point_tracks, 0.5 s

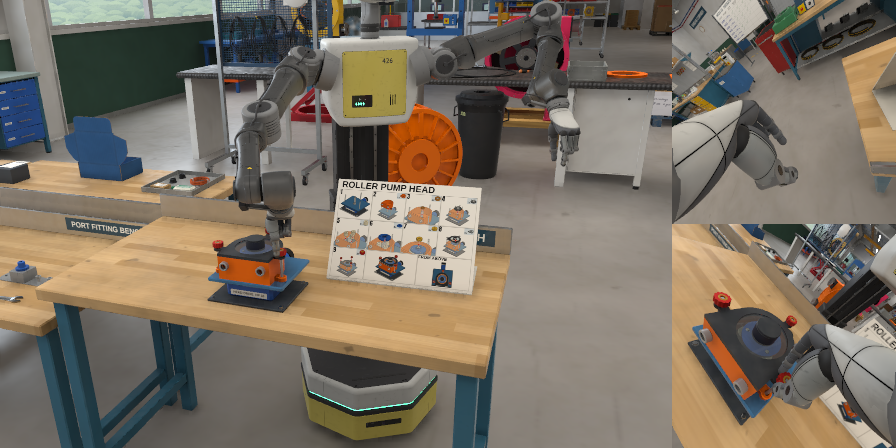R -156 67 1598, 1 93 36, -6 -36 93, 7, tips 16 34 133, 18 65 135, 7 49 68, -11 46 60. L 666 -195 1819, 2 93 35, -18 -35 92, 24, tips 14 -23 134, 16 -79 135, 7 -47 80, -11 -44 72. Base. Camera 1638, -2 -93 -35
0: (273.8, 205.6, 1.555)
1: (275.5, 250.7, 1.586)
2: (275.9, 246.6, 1.611)
3: (0.016, 0.034, 0.133)
4: (0.018, 0.065, 0.135)
5: (0.007, 0.049, 0.068)
6: (-0.011, 0.046, 0.060)
10: (562.2, 117.9, 1.777)
11: (553.8, 156.0, 1.840)
12: (561.4, 159.7, 1.799)
13: (0.014, -0.023, 0.134)
14: (0.016, -0.079, 0.135)
15: (0.007, -0.047, 0.080)
16: (-0.011, -0.044, 0.072)
base: (0.000, 0.000, 0.000)

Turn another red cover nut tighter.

0: (274.6, 205.4, 1.556)
1: (276.6, 250.0, 1.589)
2: (276.8, 247.0, 1.608)
3: (0.024, 0.062, 0.122)
4: (0.022, 0.040, 0.124)
5: (0.007, 0.048, 0.068)
10: (562.1, 117.9, 1.777)
11: (553.7, 156.0, 1.840)
12: (561.3, 159.7, 1.799)
13: (0.014, -0.023, 0.135)
14: (0.017, -0.079, 0.135)
15: (0.007, -0.047, 0.081)
